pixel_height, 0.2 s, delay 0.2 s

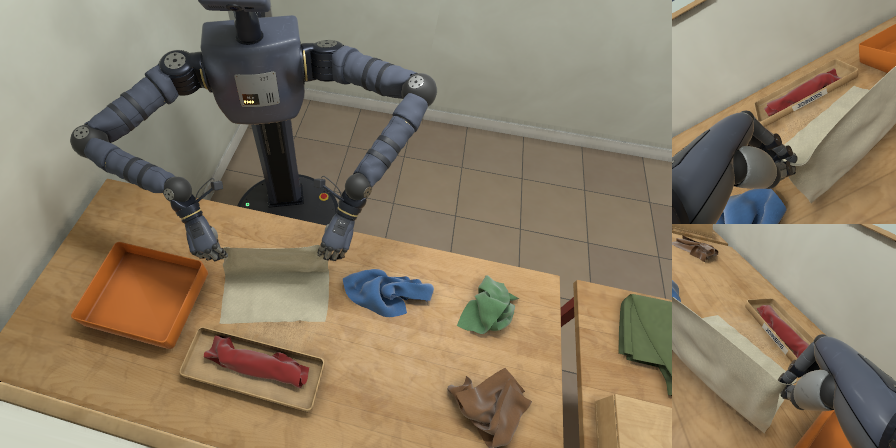R -335 1070 573, 28 96 -7, 30 -16 -94, 0, tips 6 47 123, 18 46 124, 6 46 63, -10 42 56, -22 42 51. L -48 1069 578, -28 96 -7, 29 15 95, 0, tips 15 -41 125, 23 -52 126, 4 -47 125, -12 -47 122, -27 -49 109. Base. Camera 1219, -1 85 53, 100 1 0

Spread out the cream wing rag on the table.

R227248110500500500500t511513496i502487494m500499499r500500500l500500500 L323245111500500500501t502483494i498511496m501504498r500499500l500500500
